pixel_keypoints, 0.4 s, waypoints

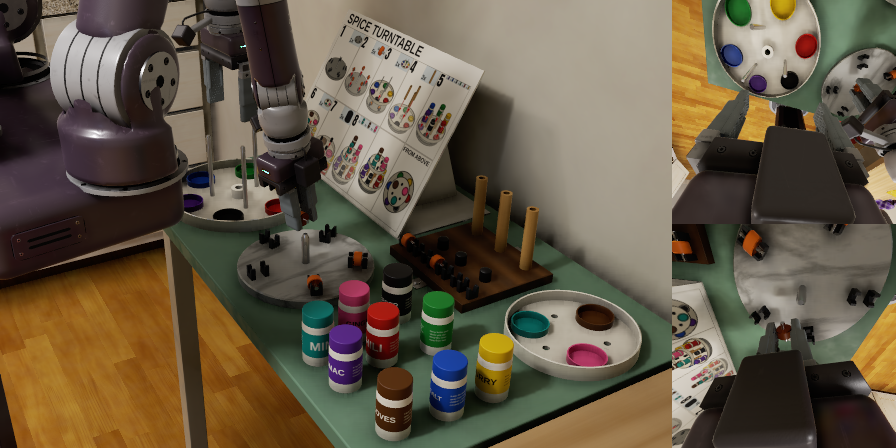R -54 -12 1328, 12 80 58, -72 48 -51, 21. L -169 -195 1391, -1 88 48, 61 39 -69, 94. Base. Camera 704, 0 -88 -48

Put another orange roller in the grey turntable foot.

R422395509442484509426501510 L392211500414335500378305500 B500500500
